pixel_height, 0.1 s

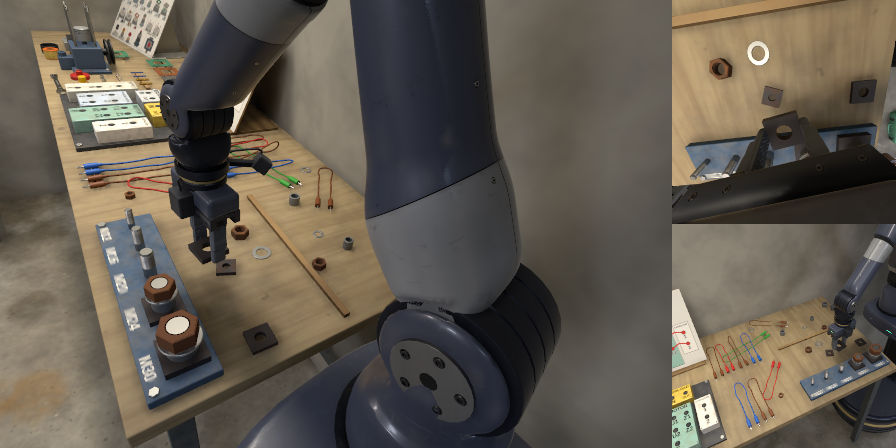R -146 399 446, 0 100 1, 70 1 -72, 45. Base. Camera 483, 9 59 80, 99 -15 0

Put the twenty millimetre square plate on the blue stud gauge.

R172237096500508501490 B500500500
